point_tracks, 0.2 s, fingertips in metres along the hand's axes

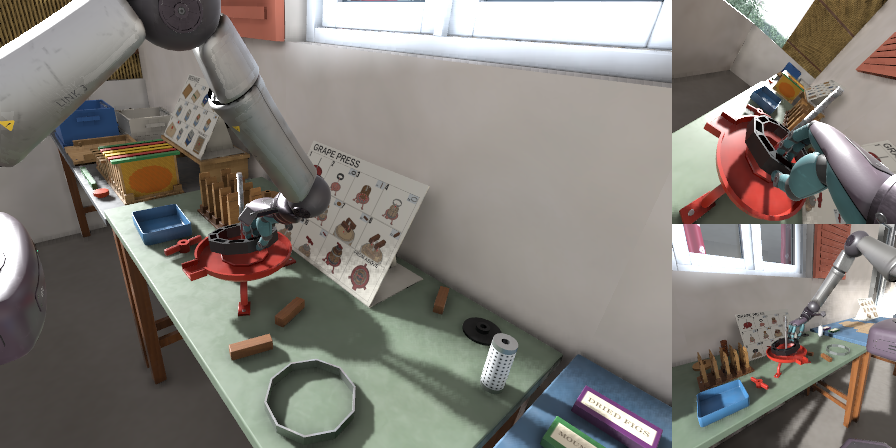R -175 36 857, -24 74 63, -60 -62 50, 19, tips 16 31 124, 24 65 126, 5 65 126, -10 43 56, -22 42 51. Base. Camera 569, 5 -89 -46
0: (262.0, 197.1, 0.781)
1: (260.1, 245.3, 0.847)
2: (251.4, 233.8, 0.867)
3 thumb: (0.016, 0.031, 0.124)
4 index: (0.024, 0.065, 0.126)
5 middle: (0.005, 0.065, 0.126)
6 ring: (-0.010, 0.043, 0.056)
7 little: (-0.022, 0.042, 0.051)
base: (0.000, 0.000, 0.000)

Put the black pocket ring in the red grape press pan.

0: (262.6, 198.7, 0.780)
1: (258.2, 243.7, 0.852)
2: (253.0, 236.5, 0.863)
3 thumb: (0.019, 0.056, 0.115)
4 index: (0.022, 0.048, 0.120)
5 middle: (0.005, 0.049, 0.118)
